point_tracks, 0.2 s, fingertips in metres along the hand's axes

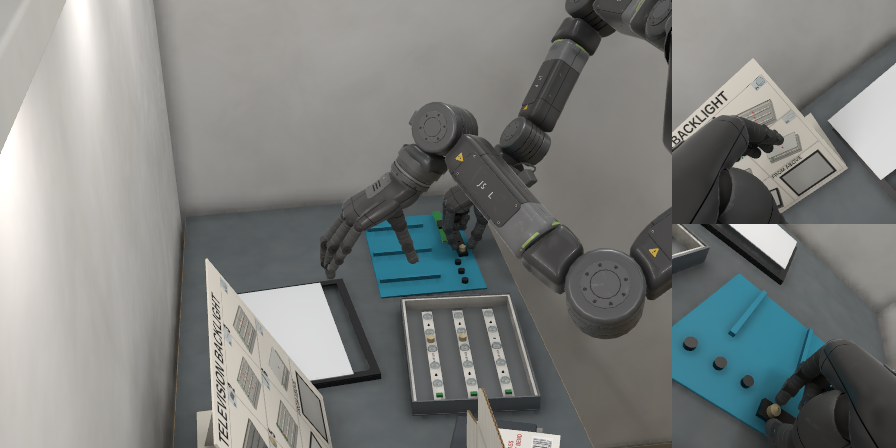R 236 35 2087, -1 89 46, -100 3 -9, 6, tips 14 32 124, 15 62 126, 6 44 71, -10 41 64, -22 39 57. L 50 50 1582, 5 89 46, 99 -9 5, 96, tips 15 12 123, 21 -106 124, 4 -106 125, -13 -107 122, -28 -104 102. Base. Camera 1827, -5 -89 -46
0: (466.1, 183.4, 2.033)
1: (468.7, 241.5, 2.089)
2: (454.9, 242.0, 2.086)
3 thumb: (0.014, 0.032, 0.124)
4 index: (0.015, 0.062, 0.126)
5 middle: (0.006, 0.044, 0.071)
6 ring: (-0.010, 0.041, 0.064)
7 little: (-0.022, 0.039, 0.057)
10: (366.8, 181.6, 1.527)
11: (410.8, 254.9, 1.585)
12: (329.2, 262.1, 1.579)
13 thumb: (0.015, 0.012, 0.123)
14 index: (0.021, -0.106, 0.124)
15 middle: (0.004, -0.106, 0.125)
16 ring: (-0.013, -0.107, 0.122)
17 little: (-0.028, -0.104, 0.102)
base: (0.000, 0.000, 0.000)

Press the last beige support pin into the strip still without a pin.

0: (465.9, 183.8, 2.032)
1: (468.5, 241.9, 2.088)
2: (454.6, 242.4, 2.085)
3 thumb: (0.015, 0.032, 0.124)
4 index: (0.015, 0.061, 0.125)
5 middle: (0.006, 0.044, 0.072)
6 ring: (-0.010, 0.041, 0.065)
7 little: (-0.022, 0.039, 0.059)
10: (366.7, 181.7, 1.527)
11: (410.7, 254.9, 1.585)
12: (329.2, 262.1, 1.579)
